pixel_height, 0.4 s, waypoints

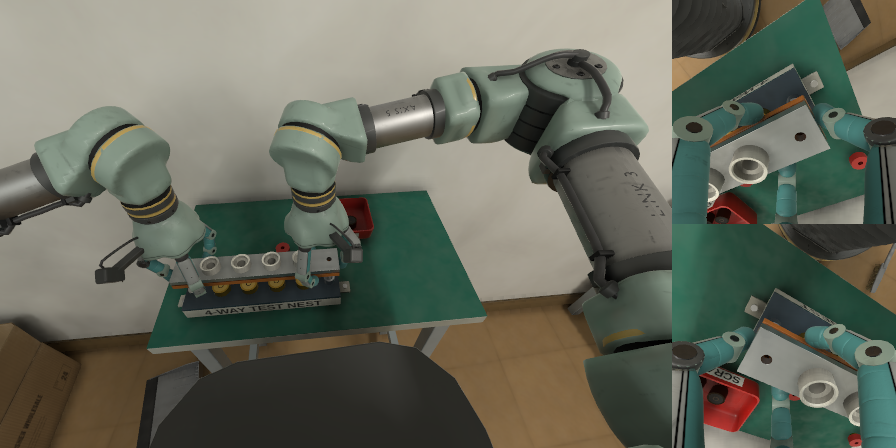R -27 416 303, 1 100 0, -100 1 -9, 50, tips 0 -37 147, 29 12 146, -28 12 146. L -240 416 282, -1 100 0, -99 -1 -10, 50, tips 0 36 147, 29 -12 146, -28 -12 146. Base. Camera 502, 0 72 69, 100 0 0

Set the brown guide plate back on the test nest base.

R316268070500500501484t500515496i487498496m513498496 L199277070501500499484t500485496i487500497m513502496 B500500500
